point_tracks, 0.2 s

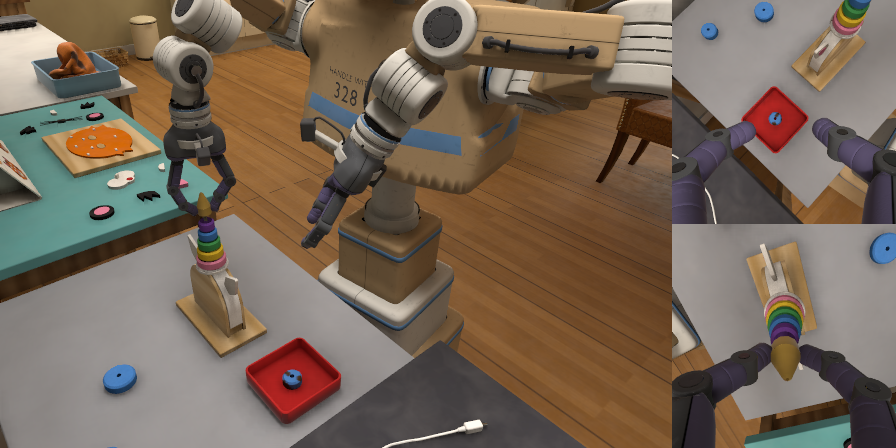R -220 -31 857, -1 83 55, -94 18 -30, 17, tips 0 -16 145, 0 17 147. L -33 4 718, -51 70 51, 8 -55 83, 43, tips 0 30 146, 0 -30 146. Base. Camera 704, 1 -84 -55
0: (193.3, 137.7, 0.791)
1: (214.2, 202.4, 0.862)
2: (192.0, 206.2, 0.851)
3: (0.000, -0.016, 0.145)
4: (0.000, 0.017, 0.147)
10: (356.4, 160.9, 0.657)
11: (313.8, 213.8, 0.744)
12: (308.3, 238.9, 0.692)
13: (0.000, 0.030, 0.146)
14: (0.000, -0.030, 0.146)
base: (0.000, 0.000, 0.000)

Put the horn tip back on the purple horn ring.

0: (193.6, 139.0, 0.792)
1: (210.0, 204.3, 0.861)
2: (196.8, 206.5, 0.855)
3: (0.000, -0.002, 0.140)
4: (0.000, -0.004, 0.138)
10: (356.4, 161.0, 0.657)
11: (313.8, 213.8, 0.744)
12: (308.3, 239.0, 0.692)
14: (0.000, -0.031, 0.146)
